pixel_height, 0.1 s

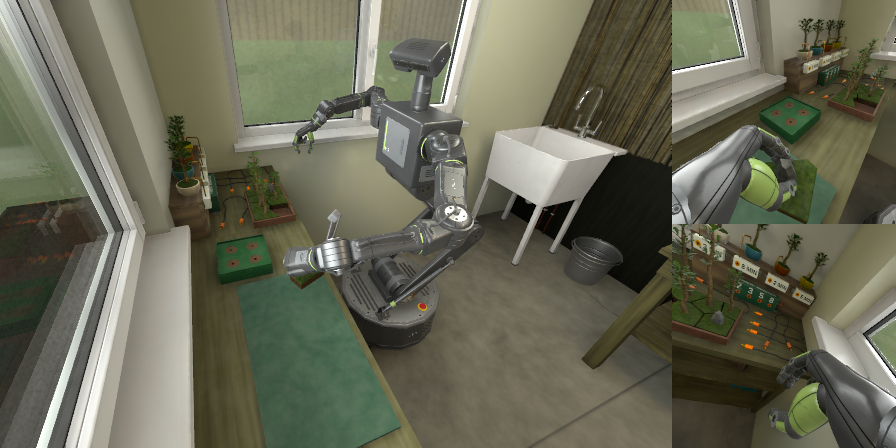R -139 570 1427, -2 99 -15, -100 -3 -7, 35, tips 15 22 124, 24 72 125, 6 72 126, -10 40 66, -21 39 59. L -72 595 646, 7 83 56, 99 0 -13, 19, tips 15 -28 124, 24 -61 125, 6 -65 125, -10 -43 56, -22 -41 51. Base. Camera 707, 2 58 82, 100 -3 0

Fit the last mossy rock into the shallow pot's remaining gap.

R303150137500500500499t500500500i499500500m500499499r500500499l500500499 L299249128500485501485t503474491i497514495m500513495r500500500l501501501 B500500500
